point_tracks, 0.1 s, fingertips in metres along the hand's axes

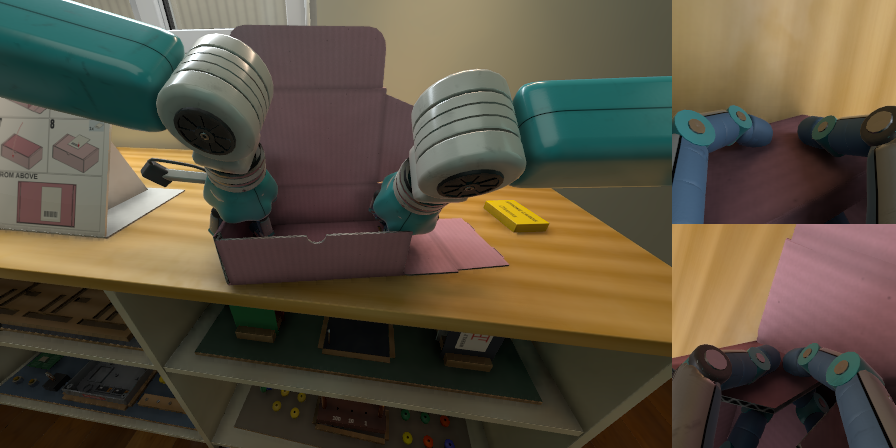R 87 -2 388, -3 28 96, -40 88 -26, 7, tips 0 -12 123, 9 0 123, 0 8 123, -6 0 122. L -133 -3 382, -21 44 88, -70 -69 18, 18, tips 0 20 118, 18 0 118, 0 -11 116, -10 0 118. Base. Head 0 31. Camera 224, 0 -86 -52
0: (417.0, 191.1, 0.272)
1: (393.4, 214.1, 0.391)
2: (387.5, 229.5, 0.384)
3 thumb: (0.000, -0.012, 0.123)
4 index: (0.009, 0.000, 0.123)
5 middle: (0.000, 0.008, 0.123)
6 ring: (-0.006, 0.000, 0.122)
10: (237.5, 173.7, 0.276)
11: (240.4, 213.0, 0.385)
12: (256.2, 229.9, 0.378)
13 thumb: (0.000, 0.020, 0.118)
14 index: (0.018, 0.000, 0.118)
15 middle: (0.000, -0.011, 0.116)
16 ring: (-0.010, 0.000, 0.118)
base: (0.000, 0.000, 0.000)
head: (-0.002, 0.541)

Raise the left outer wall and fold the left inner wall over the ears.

0: (416.8, 193.0, 0.275)
1: (393.2, 217.7, 0.393)
2: (388.9, 228.9, 0.388)
3 thumb: (0.000, -0.007, 0.120)
4 index: (0.000, 0.000, 0.117)
5 middle: (-0.001, 0.000, 0.118)
6 ring: (0.003, 0.000, 0.117)
10: (234.1, 173.8, 0.276)
11: (241.4, 216.3, 0.383)
12: (250.5, 226.2, 0.380)
13 thumb: (0.000, 0.011, 0.114)
14 index: (0.003, 0.000, 0.110)
15 middle: (0.000, 0.002, 0.108)
16 ring: (0.010, 0.000, 0.104)
head: (0.000, 0.540)
